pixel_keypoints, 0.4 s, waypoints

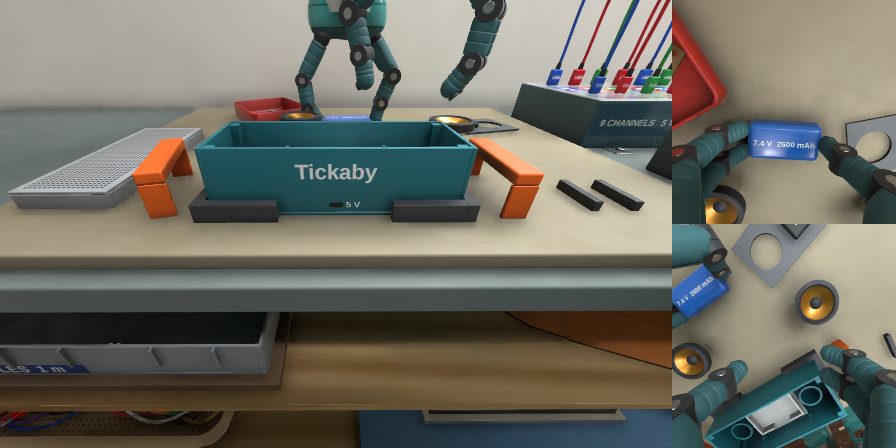R 66 -137 253, 0 84 54, 87 27 -41, 67, tips 0 -43 145, 12 41 146, -12 41 147. L 15 -151 379, 2 83 55, 100 -2 0, 63, tips 0 40 145, 12 -39 147, -12 -39 147. Base. Head 0 33. Camera 118, 0 -83 -55

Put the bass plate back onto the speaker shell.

R636105809579279767643291708t500499500i500501500m500501500 L511167499534333499485334497t500481497i500515498m500515498 B500500500
